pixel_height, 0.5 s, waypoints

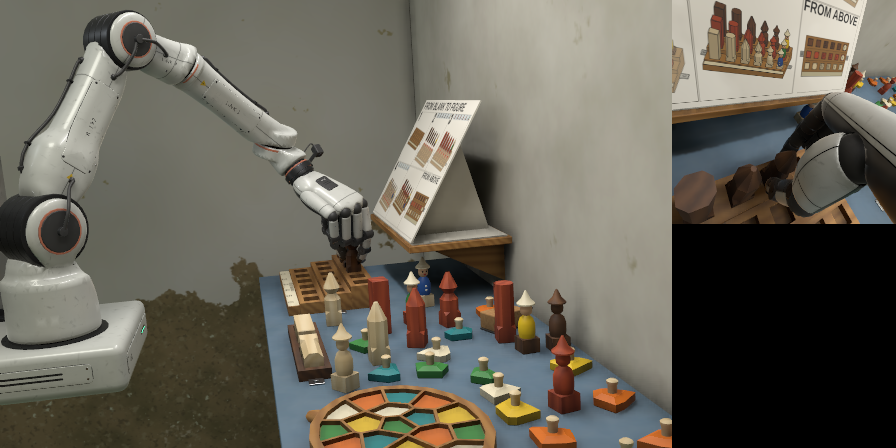R 8 346 1646, 12 98 16, 78 1 -63, 12, tips 22 43 176, 22 90 178, 10 64 89, -14 61 79, -31 59 72. Base. Camera 433, -1 17 99, 100 8 0

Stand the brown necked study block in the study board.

R351252088500500500503t500498500i500503500m500500500r500500500l501499501 B500500500
